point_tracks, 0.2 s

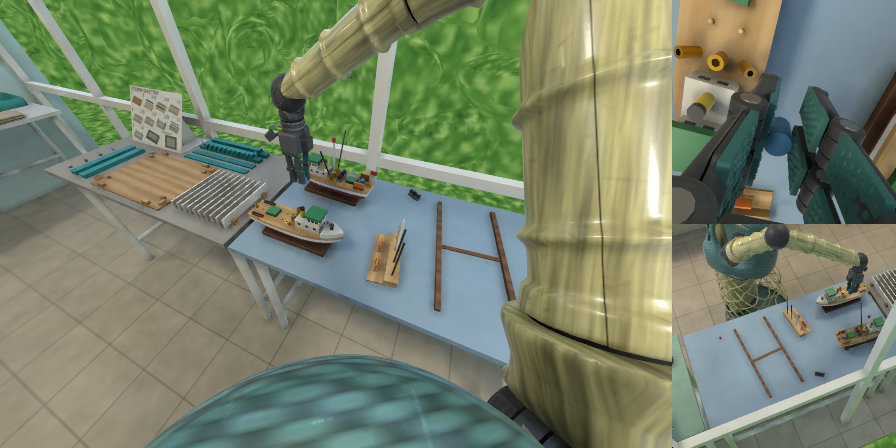R -114 -154 710, 0 70 71, 41 -65 64, 18. Base. Camera 1407, 0 -71 -71
0: (294.0, 137.3, 0.625)
1: (295.8, 177.3, 0.698)
2: (302.0, 171.3, 0.722)
base: (0.000, 0.000, 0.000)

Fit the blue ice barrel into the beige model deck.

0: (276.2, 142.5, 0.622)
1: (281.2, 180.7, 0.701)
2: (284.9, 177.3, 0.714)
